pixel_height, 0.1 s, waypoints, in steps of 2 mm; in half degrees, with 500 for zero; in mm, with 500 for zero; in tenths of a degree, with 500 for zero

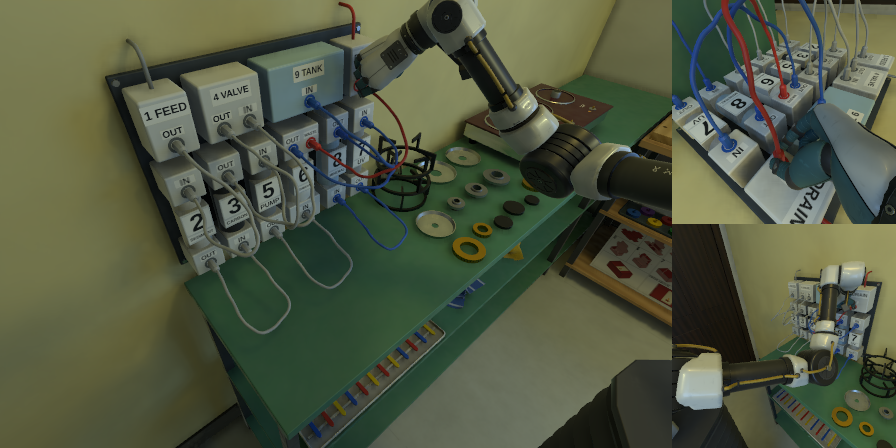R 67 304 763, -31 62 72, -72 34 -60, 2, tips 18 35 124, 17 59 125, 7 45 63, -10 43 56, -22 42 51. Base. Camera 1481, 1 67 74, 100 -1 0

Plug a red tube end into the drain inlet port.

R365086588501499500498t501526488i505472486m500500499r500499500l501499501 B501500500
